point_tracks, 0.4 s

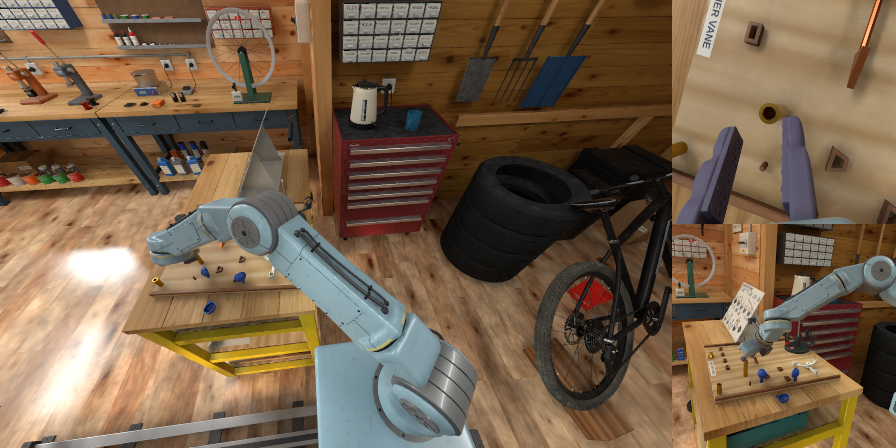R -468 87 739, -30 17 94, 86 -38 34, 31. Base. Camera 708, 0 -67 -74
0: (180.3, 247.0, 0.626)
1: (184.8, 252.7, 0.730)
2: (201.4, 246.2, 0.747)
base: (0.000, 0.000, 0.000)

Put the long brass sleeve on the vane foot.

0: (182.3, 248.0, 0.639)
1: (186.4, 253.4, 0.744)
2: (202.8, 247.0, 0.761)
